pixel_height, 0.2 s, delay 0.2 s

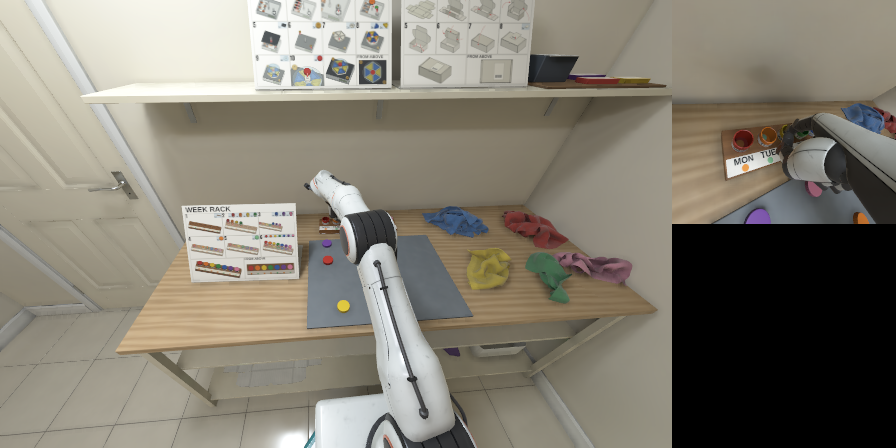R 7 677 810, -11 99 -10, 69 15 71, 0, tips 46 111 134, 41 156 173, 8 57 91, -14 54 84, -31 53 77. Base. Camera 736, 0 63 78, 100 0 0

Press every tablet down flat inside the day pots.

R335220095500497500500t501499500i500500500m500500500r500500500l501500501
